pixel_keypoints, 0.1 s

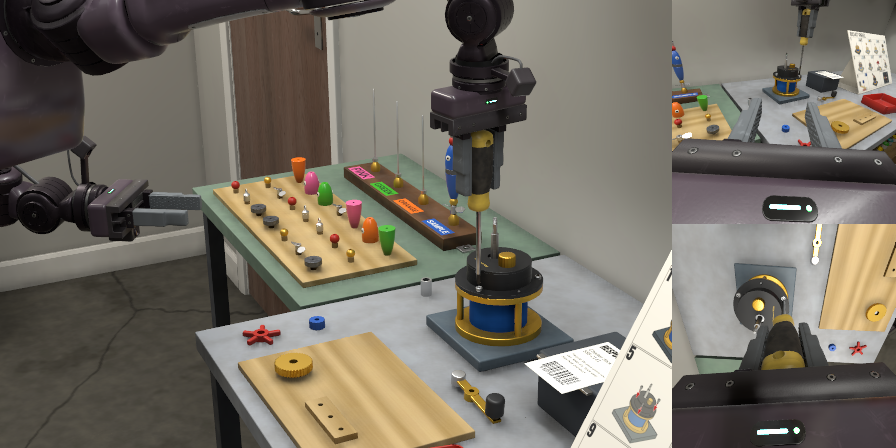R 174 -52 1374, 4 93 37, -86 22 -47, 33. L -207 -19 1542, 98 3 -20, -20 37 -91, 49. Base. Camera 693, -4 -93 -36

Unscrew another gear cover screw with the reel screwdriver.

R642293501649435492633436510 L269474500342491500358465500 B500500500
